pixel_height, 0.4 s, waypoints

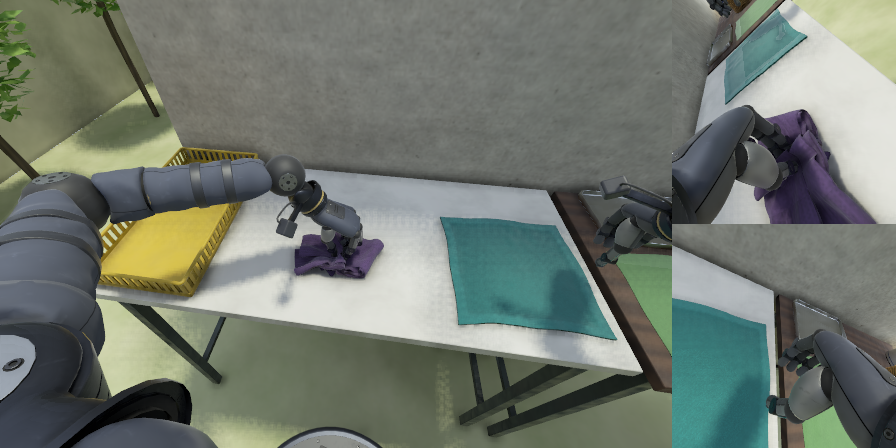R 491 418 322, 0 100 0, 55 0 84, 42, tips 15 18 124, 21 75 126, 4 75 125, -13 76 122, -27 78 109. L 12 509 383, 0 100 0, -100 0 7, 7, tips 16 -32 125, 22 -55 126, 4 -53 125, -13 -48 122, -28 -49 110. Base. Camera 531, 0 74 68, 100 0 0

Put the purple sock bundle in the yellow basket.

R602248112t500499500i500501500m500500500r500500500l500500500 L341245045500500501493t504460481i497523490m501512494r500501499l500500500 B500500500
